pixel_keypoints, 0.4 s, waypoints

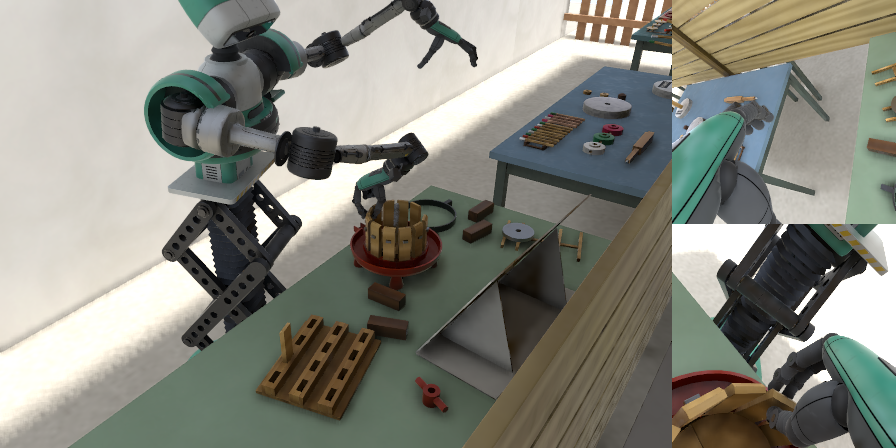R 88 -29 1558, 1 85 53, -94 -17 29, 10, tips 15 33 124, 25 57 125, 6 59 125, -10 43 56, -22 41 51. L 325 -457 1708, 3 86 52, -100 3 -1, 96, tips 15 32 111, 21 -125 111, 4 -125 113, -12 -126 108, -30 -122 88. Base. Camera 1695, -3 -86 -52

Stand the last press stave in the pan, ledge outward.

R533422500541485498522480502t500492500i499512500m500511500r500498506l501498505 L612203500t500500500i500500500m500500499r500499500l500500500 B500500500
